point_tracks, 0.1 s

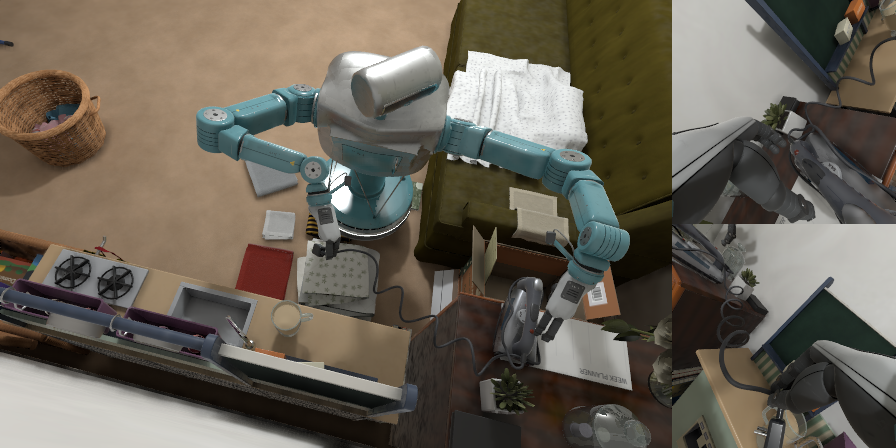R -13 73 1044, 1 71 71, 21 69 -69, 1, tips 17 36 126, 22 52 126, 5 52 124. L 489 212 914, 11 53 84, 51 -75 42, 82, tips 15 2 125, 22 -96 126, 4 -95 126. Camera 1798, 5 -46 -89
0: (329.2, 218.1, 0.959)
1: (329.3, 247.6, 1.051)
2: (331.0, 253.5, 1.036)
3: (0.017, 0.036, 0.126)
4: (0.022, 0.052, 0.126)
5: (0.005, 0.052, 0.124)
10: (565.7, 294.4, 0.813)
11: (551.9, 295.8, 0.935)
12: (539.4, 333.4, 0.893)
13: (0.015, 0.002, 0.125)
14: (0.022, -0.096, 0.126)
15: (0.004, -0.095, 0.126)

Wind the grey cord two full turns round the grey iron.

0: (329.2, 218.0, 0.959)
1: (329.4, 247.7, 1.051)
2: (330.9, 253.3, 1.037)
3: (0.019, 0.070, 0.111)
4: (0.019, 0.030, 0.117)
5: (0.005, 0.048, 0.121)
10: (564.1, 288.2, 0.823)
11: (560.4, 302.9, 0.930)
12: (530.3, 326.2, 0.901)
13: (0.015, 0.002, 0.124)
15: (0.004, -0.096, 0.126)
